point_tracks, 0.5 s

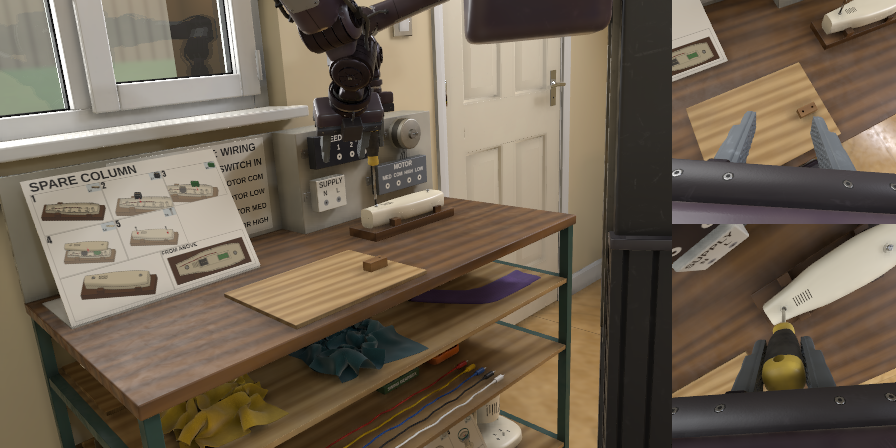R 90 -203 1486, 8 96 26, 97 -14 22, 33. L 14 -131 1085, -6 57 82, 98 -12 16, 55. Base. Camera 1182, -8 -96 -26
0: (367.8, 92.5, 1.455)
1: (360.8, 142.8, 1.480)
2: (381.0, 140.4, 1.492)
10: (347.7, 102.9, 0.986)
11: (362.5, 149.0, 1.091)
12: (322.4, 153.3, 1.079)
base: (0.000, 0.000, 0.000)

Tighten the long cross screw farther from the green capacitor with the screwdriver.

0: (367.4, 91.5, 1.454)
1: (369.3, 141.3, 1.476)
2: (371.8, 140.1, 1.494)
10: (347.9, 102.9, 0.986)
11: (362.7, 149.0, 1.090)
12: (322.6, 153.3, 1.078)
